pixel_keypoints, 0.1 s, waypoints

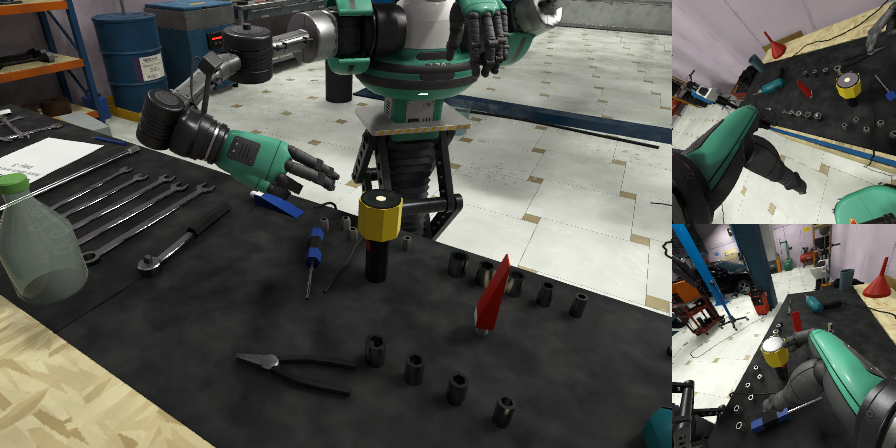R -50 -79 703, 52 25 82, 78 24 -57, 90, tips 15 -6 125, 23 99 125, 6 99 125, -10 40 66, -21 39 60. L 231 -294 806, -1 85 53, -22 -52 83, 96, tips 15 12 123, 21 -106 124, 4 -106 125, -13 -107 122, -28 -104 102. Camera 508, 1 -85 -53

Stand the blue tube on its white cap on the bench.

R418345558424396545480401586t500499500i500500500m500501500r500500500l500500500 L637147500
